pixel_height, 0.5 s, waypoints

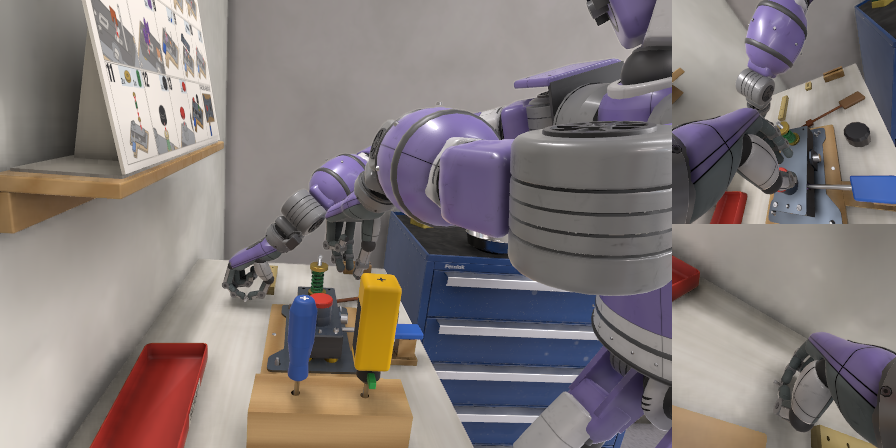R -152 390 782, 0 100 0, -100 0 9, 0, tips 18 36 106, 19 55 108, 7 44 67, -10 42 59. L 46 239 629, 0 100 0, 54 0 -84, 20, tips 15 -29 125, 24 -64 126, 6 -64 125, -10 -40 66. Base. Camera 403, 2 26 96, 100 -9 0

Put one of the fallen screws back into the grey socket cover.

R265271068512443504500t500502499i500498499m500500500r500500500 L350265164500500500499t500500500i500500500m500500500r500500500
